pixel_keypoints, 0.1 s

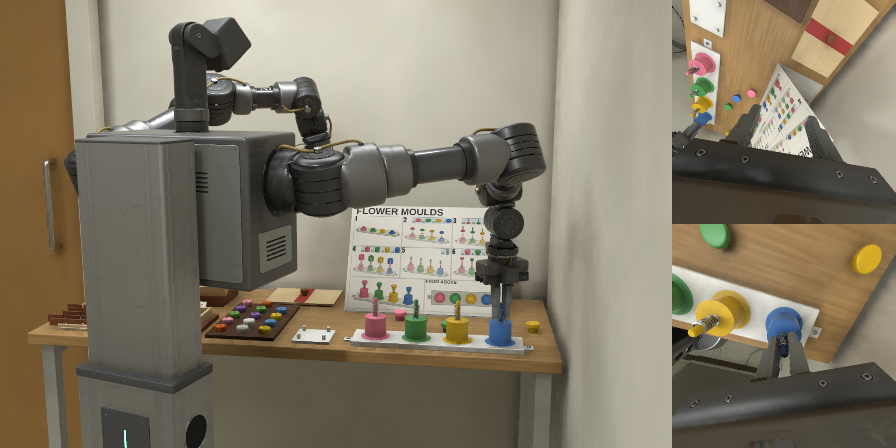R 372 199 1711, 1 98 17, 94 -6 32, 14. L -11 -68 1993, 26 95 17, -5 -16 99, 63. Base. Camera 574, -1 -99 -17

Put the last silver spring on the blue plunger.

R664553500653632499672628501 L483395500 B500500500
